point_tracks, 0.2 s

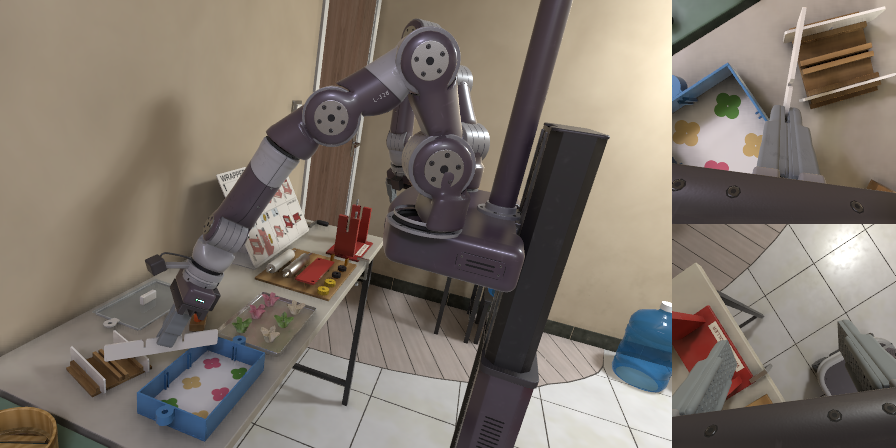R 226 -69 1367, 18 77 61, 73 31 -61, 94. L -306 205 768, -50 86 9, -46 -35 82, 2. Base. Camera 575, 13 -94 -32
0: (402.1, 170.0, 1.293)
1: (390.9, 196.8, 1.401)
2: (420.6, 206.6, 1.332)
10: (197.3, 280.3, 0.758)
11: (164.9, 333.2, 0.777)
12: (166.5, 340.2, 0.759)
base: (0.000, 0.000, 0.000)

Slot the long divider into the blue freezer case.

0: (402.1, 169.9, 1.293)
1: (390.9, 196.7, 1.401)
2: (420.5, 206.6, 1.332)
10: (204.9, 279.6, 0.764)
11: (172.7, 335.1, 0.775)
12: (176.2, 341.1, 0.760)
